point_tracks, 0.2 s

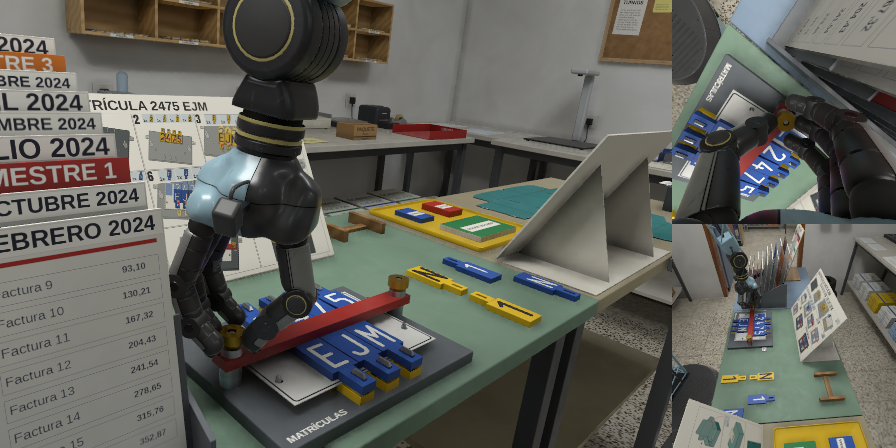R -98 99 520, -21 94 29, -96 -25 11, 21, tips 0 -20 175, 30 10 175, 0 24 178, -30 10 175. Base. Camera 335, 9 -95 -29
0: (255.6, 208.9, 0.486)
1: (254.6, 329.9, 0.518)
2: (215.8, 318.6, 0.523)
3: (0.000, -0.020, 0.175)
4: (0.030, 0.010, 0.175)
5: (0.000, 0.024, 0.178)
6: (-0.030, 0.010, 0.175)
base: (0.000, 0.000, 0.000)

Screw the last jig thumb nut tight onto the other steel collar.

0: (251.7, 209.1, 0.482)
1: (249.5, 331.7, 0.512)
2: (216.9, 315.4, 0.528)
3: (0.000, -0.021, 0.175)
4: (0.030, 0.009, 0.175)
5: (0.000, 0.025, 0.178)
6: (-0.030, 0.010, 0.174)
